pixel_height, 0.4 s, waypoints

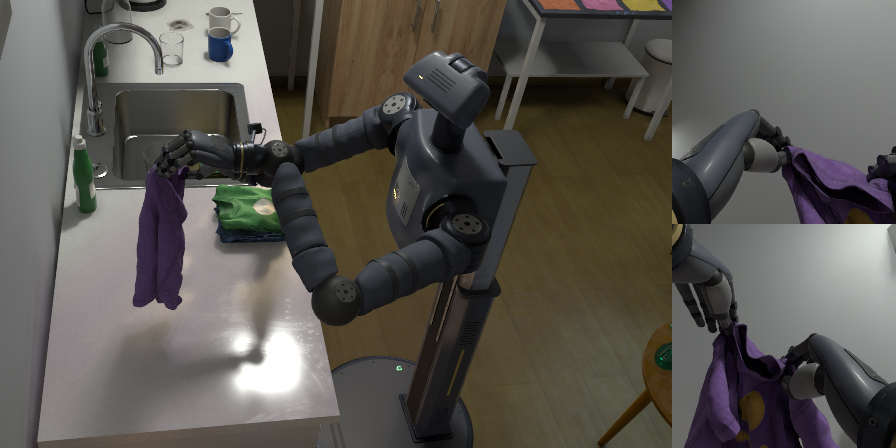R -227 1063 1306, -76 24 -60, -53 -76 37, 0, tips 16 47 121, 21 59 126, 4 56 124, -12 53 122, -27 55 109. L -231 969 1219, -83 54 -16, 53 84 10, 0, tips 16 -40 125, 22 -53 126, 3 -48 126, -13 -47 122, -27 -49 110. Base. Camera 1434, 7 66 74, 99 -11 0

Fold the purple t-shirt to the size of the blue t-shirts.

R166169386519492501500t501512494i499486495m500497499r500500500l500500500 L159174460500513499500t502474489i497515494m501508496r500500500l500500500 B500500500
